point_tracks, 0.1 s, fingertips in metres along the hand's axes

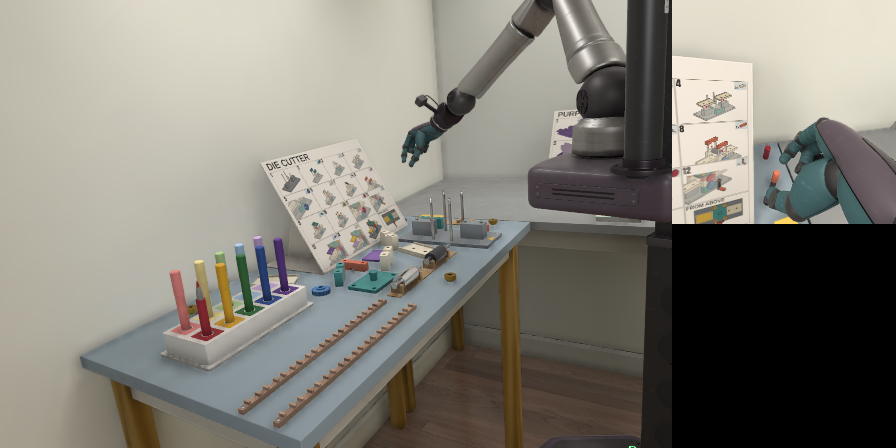R 216 -190 1529, -35 91 23, -34 -35 87, 18, tips 15 24 125, 15 70 126, 6 44 74, -10 40 66, -21 39 60. Base. Camera 420, -11 -96 -25
0: (423.0, 121.1, 1.502)
1: (410.3, 160.9, 1.513)
2: (404.5, 157.8, 1.546)
3 thumb: (0.015, 0.024, 0.125)
4 index: (0.015, 0.070, 0.126)
5 middle: (0.006, 0.044, 0.074)
6 ring: (-0.010, 0.040, 0.066)
7 little: (-0.021, 0.039, 0.060)
base: (0.000, 0.000, 0.000)

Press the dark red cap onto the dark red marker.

0: (424.7, 129.8, 1.572)
1: (408.8, 166.3, 1.577)
2: (404.7, 163.8, 1.613)
3 thumb: (0.016, 0.025, 0.124)
4 index: (0.015, 0.070, 0.125)
5 middle: (0.006, 0.043, 0.074)
7 little: (-0.021, 0.039, 0.059)
